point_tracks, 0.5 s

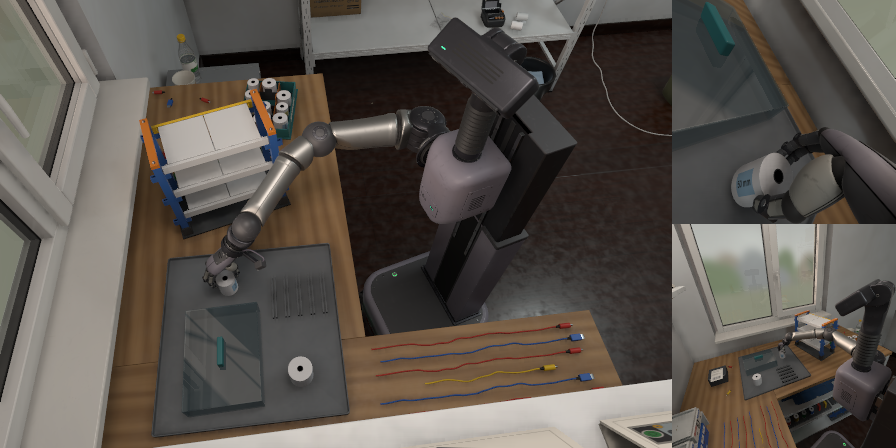R -299 148 1261, 1 54 84, -90 37 -23, 44, tips 13 10 105, 20 66 105, 5 66 106, -8 34 50. Base. Camera 1207, 0 -54 -84
0: (213.8, 256.5, 1.160)
1: (235.0, 273.4, 1.268)
2: (212.4, 282.7, 1.253)
3: (0.013, 0.010, 0.105)
4: (0.020, 0.066, 0.105)
5: (0.005, 0.066, 0.106)
6: (-0.008, 0.034, 0.050)
base: (0.000, 0.000, 0.000)

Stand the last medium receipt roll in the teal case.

0: (201.9, 229.7, 1.055)
1: (223.3, 251.9, 1.162)
2: (204.1, 259.3, 1.151)
3: (0.014, 0.028, 0.102)
4: (0.019, 0.056, 0.104)
5: (0.005, 0.057, 0.103)
6: (-0.008, 0.035, 0.048)
